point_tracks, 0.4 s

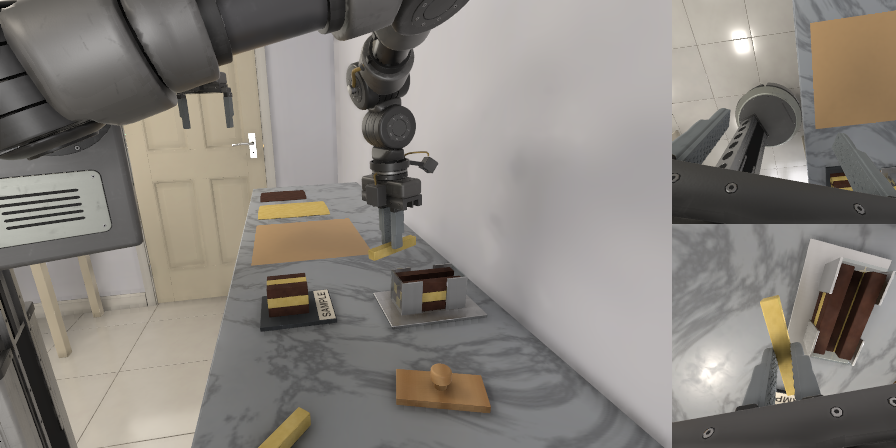R 106 30 697, 8 95 31, 58 21 -79, 16. L -328 -257 939, 3 95 30, 98 3 -19, 110. Base. Camera 352, -3 -95 -30
0: (388.8, 176.7, 0.660)
1: (384.4, 236.7, 0.712)
2: (397.7, 241.4, 0.683)
10: (200.2, 72.0, 0.903)
11: (230.4, 121.9, 0.926)
12: (183.9, 123.2, 0.952)
base: (0.000, 0.000, 0.000)

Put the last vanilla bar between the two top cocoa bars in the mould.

0: (412.6, 181.3, 0.621)
1: (411.1, 244.1, 0.672)
2: (419.7, 249.8, 0.644)
